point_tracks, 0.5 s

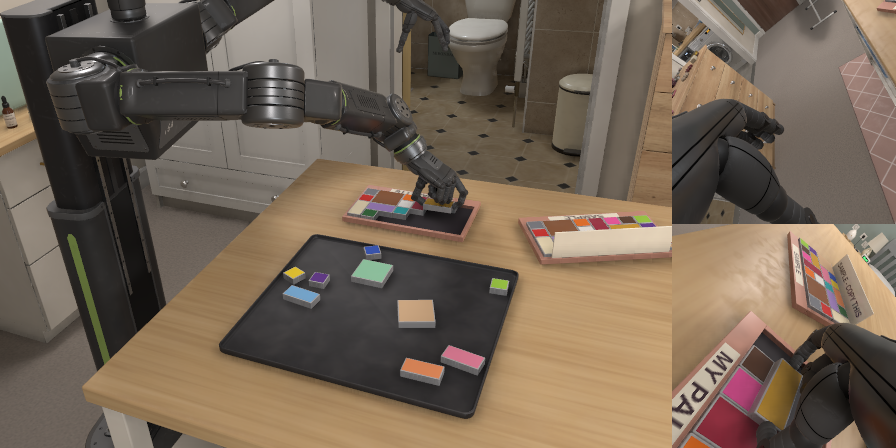R 199 -34 1272, 5 86 50, 91 16 -37, 34, tips 13 7 95, 13 71 94, 5 37 54, -8 33 49, -18 33 44. L 190 -389 1449, 5 86 51, -100 3 5, 81, tips 13 10 103, 18 -89 104, 3 -90 105, -11 -90 102, -24 -88 86. Base. Camera 1496, -5 -86 -50
0: (439.4, 148.4, 1.212)
1: (424.3, 203.4, 1.282)
2: (451.4, 207.6, 1.262)
3: (0.013, 0.007, 0.095)
4: (0.013, 0.071, 0.094)
5: (0.005, 0.037, 0.054)
6: (-0.008, 0.033, 0.049)
7: (-0.018, 0.033, 0.044)
10: (422.3, -10.4, 1.388)
11: (398.3, 47.2, 1.451)
12: (444.2, 45.4, 1.447)
13: (0.013, 0.010, 0.103)
14: (0.018, -0.089, 0.104)
15: (0.003, -0.090, 0.105)
16: (-0.011, -0.090, 0.102)
17: (-0.024, -0.088, 0.086)
base: (0.000, 0.000, 0.000)

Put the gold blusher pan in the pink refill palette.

0: (440.6, 150.8, 1.212)
1: (429.0, 206.4, 1.279)
2: (448.6, 209.4, 1.264)
3: (0.013, 0.015, 0.094)
4: (0.014, 0.063, 0.093)
5: (0.005, 0.038, 0.053)
7: (-0.018, 0.034, 0.043)
10: (422.2, -10.4, 1.388)
11: (398.2, 47.2, 1.452)
12: (444.1, 45.4, 1.447)
